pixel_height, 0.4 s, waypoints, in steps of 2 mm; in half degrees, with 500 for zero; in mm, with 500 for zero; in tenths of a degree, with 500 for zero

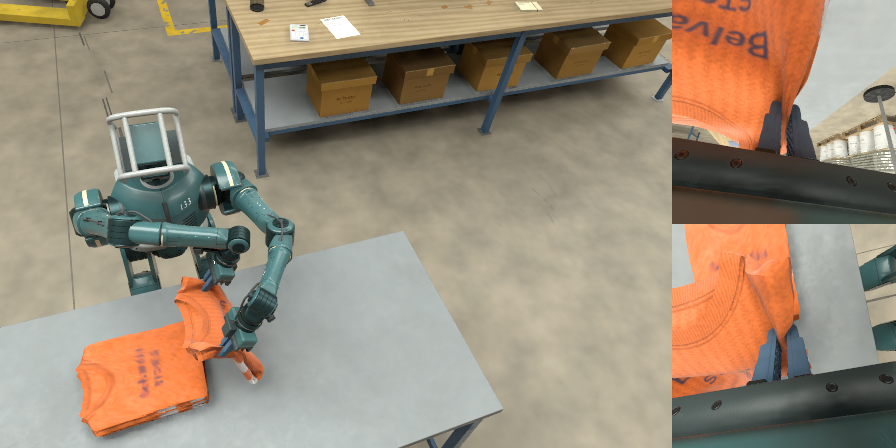R -265 1340 867, -49 85 -19, -36 0 93, 8. L -187 1342 664, -51 82 -25, 38 -4 -92, 8. Base. Camera 2407, 7 76 64, 100 -9 0

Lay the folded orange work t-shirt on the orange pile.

R204284534500500500498 L222350532500500500498 B502473500
